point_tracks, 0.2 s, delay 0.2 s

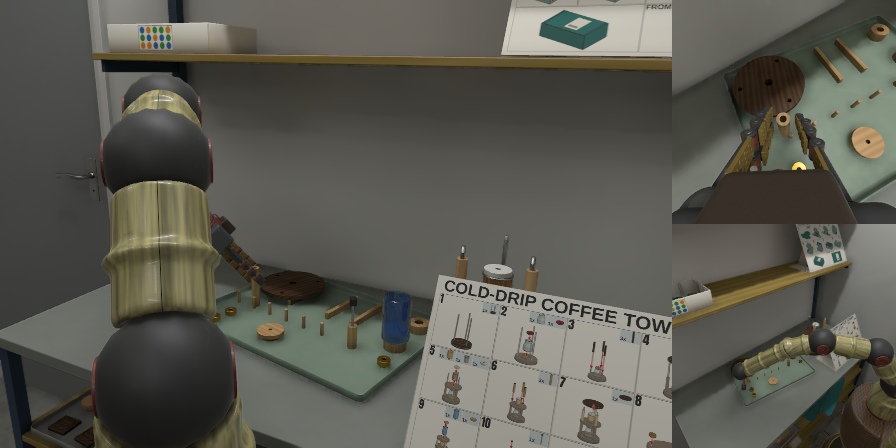R -200 124 1298, 55 66 52, 48 26 -84, 36. Base. Camera 1397, 2 -96 -28
0: (221.1, 242.4, 1.235)
1: (249.4, 269.7, 1.321)
2: (257.4, 277.5, 1.275)
base: (0.000, 0.000, 0.000)

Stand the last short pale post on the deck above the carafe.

0: (221.2, 242.3, 1.235)
1: (251.3, 271.5, 1.310)
2: (255.6, 275.6, 1.285)
